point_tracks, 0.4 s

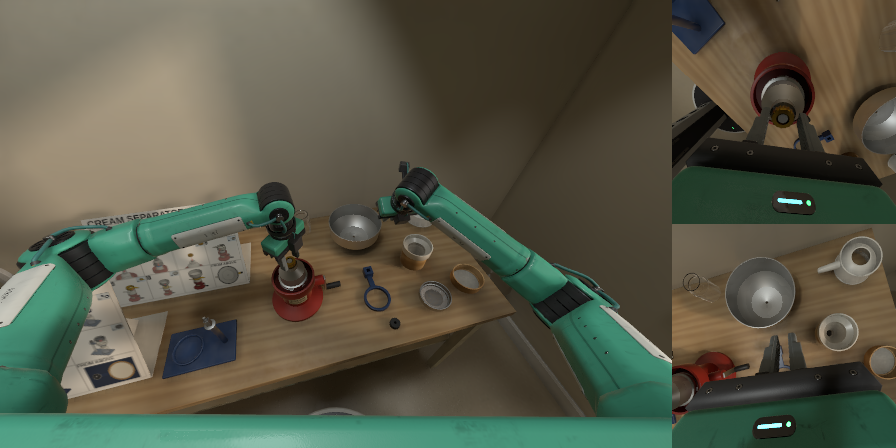R 159 -21 723, -8 27 96, 99 -11 11, 13. L -128 99 664, 0 69 73, 51 -63 59, 41. Base. Camera 763, 0 -70 -72
0: (401.3, 202.1, 0.608)
1: (382.4, 216.7, 0.721)
2: (393.0, 215.5, 0.725)
10: (281.7, 230.0, 0.577)
11: (295.5, 251.3, 0.682)
12: (281.9, 266.9, 0.646)
base: (0.000, 0.000, 0.000)

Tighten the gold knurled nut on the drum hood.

10: (281.7, 230.0, 0.576)
11: (293.5, 253.5, 0.676)
12: (283.9, 264.5, 0.651)
